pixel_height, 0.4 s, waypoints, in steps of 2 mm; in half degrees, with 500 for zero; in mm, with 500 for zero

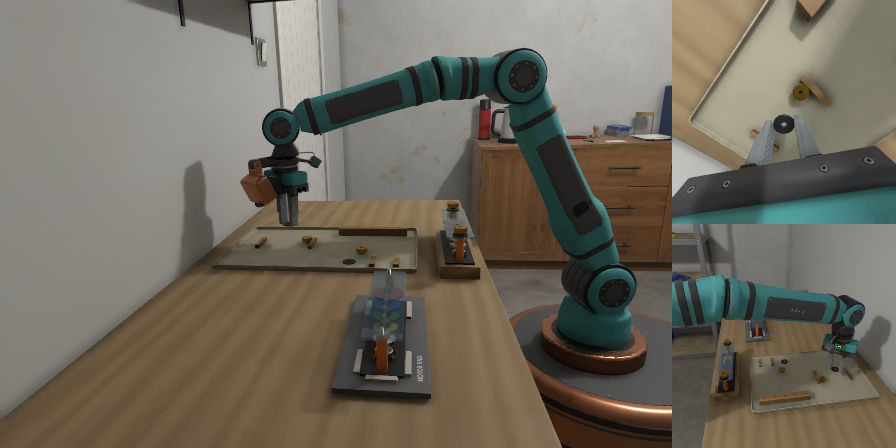R -130 297 1093, 0 100 0, 72 0 -70, 28. Camera 1160, -1 27 96, 100 5 0

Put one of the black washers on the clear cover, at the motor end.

R294212451500500500472
